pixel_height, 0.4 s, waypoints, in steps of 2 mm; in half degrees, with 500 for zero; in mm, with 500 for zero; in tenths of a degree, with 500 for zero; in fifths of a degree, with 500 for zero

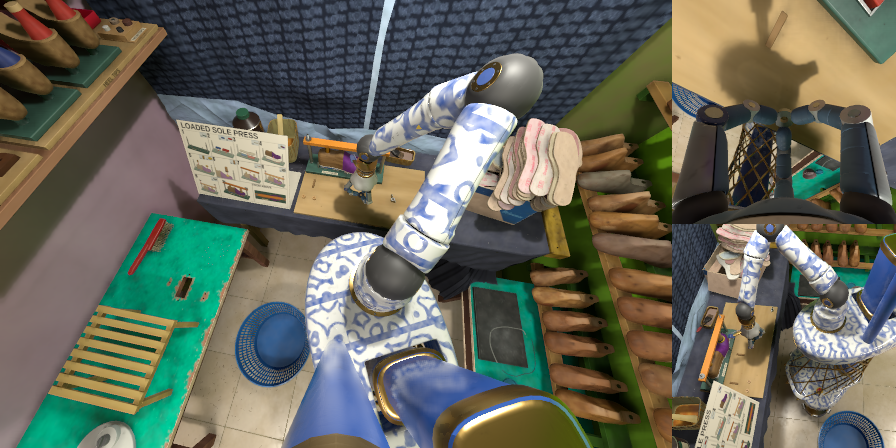R 96 739 448, 0 100 0, 99 0 -11, 18, tips 0 -17 132, 15 9 132, -15 8 132. Base. Head -15 66. Camera 1571, 0 91 41, 100 0 0

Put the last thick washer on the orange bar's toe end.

R373173455499500500485t500503499i496497498m502498498 B500500500 E500500
